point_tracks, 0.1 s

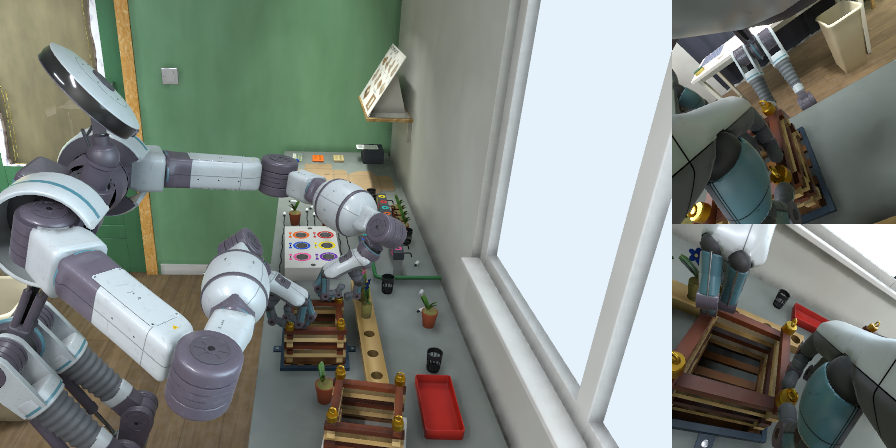R -117 266 1453, -3 90 43, 98 12 -18, 7, tips 21 38 132, 28 76 136, 9 56 79. L 6 213 1578, -4 91 42, 99 -2 13, 16, tips 24 -33 133, 25 -83 136, 8 -54 93. Base. Camera 976, 3 -91 -42
0: (289.0, 287.0, 1.402)
1: (284.2, 326.3, 1.456)
2: (294.4, 327.9, 1.451)
3: (0.021, 0.038, 0.132)
4: (0.028, 0.076, 0.136)
5: (0.009, 0.056, 0.079)
10: (338.7, 261.9, 1.528)
11: (343.5, 299.6, 1.581)
12: (330.7, 300.1, 1.576)
13: (0.024, -0.033, 0.133)
14: (0.025, -0.083, 0.136)
15: (0.008, -0.054, 0.093)
base: (0.000, 0.000, 0.000)

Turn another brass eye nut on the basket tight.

0: (288.7, 287.4, 1.402)
1: (283.6, 326.8, 1.456)
2: (294.3, 328.5, 1.451)
3: (0.022, 0.038, 0.132)
4: (0.028, 0.077, 0.136)
5: (0.009, 0.055, 0.079)
10: (338.8, 261.5, 1.527)
11: (343.8, 299.3, 1.580)
12: (330.4, 299.8, 1.575)
13: (0.024, -0.031, 0.133)
14: (0.025, -0.085, 0.135)
15: (0.009, -0.054, 0.092)
